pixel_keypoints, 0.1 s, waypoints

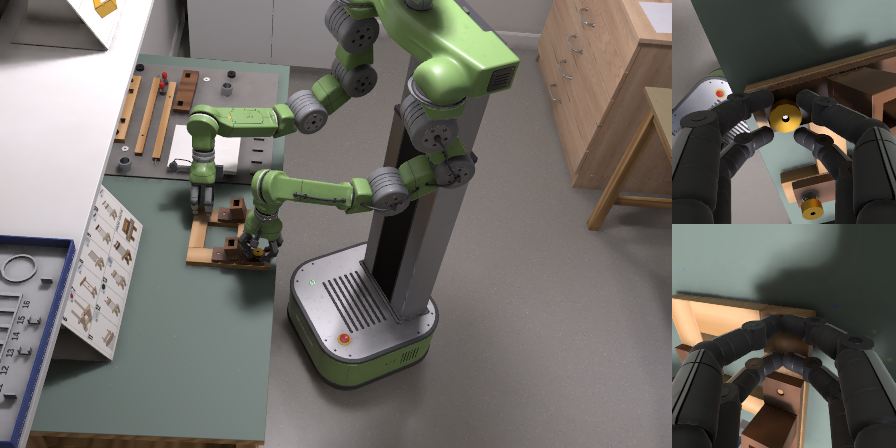R -368 -38 2032, -9 90 42, -4 -43 90, 0, tips 18 -8 145, 18 5 144, -18 5 144, -18 -8 146. L -202 71 1936, -19 64 75, -94 -33 4, 18, tips 19 17 147, 18 -17 147, -18 -17 147, -18 17 147. Base. Camera 1579, 10 -65 -76

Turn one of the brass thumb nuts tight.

R367418501366482499368476503t500503499i500500501m500499500r500504498 L428496500415534500430544500t500500500i500500500m500500500r500500500 B500500500
